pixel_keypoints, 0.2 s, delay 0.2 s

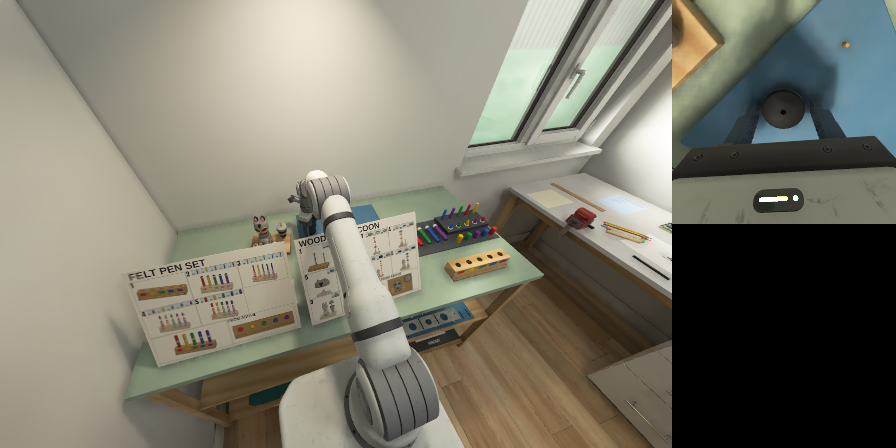R -119 24 1052, 1 74 67, 39 -62 68, 64. Base. Camera 755, 0 -73 -68

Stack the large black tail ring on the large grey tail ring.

R472476500471513508477500493 B500500500
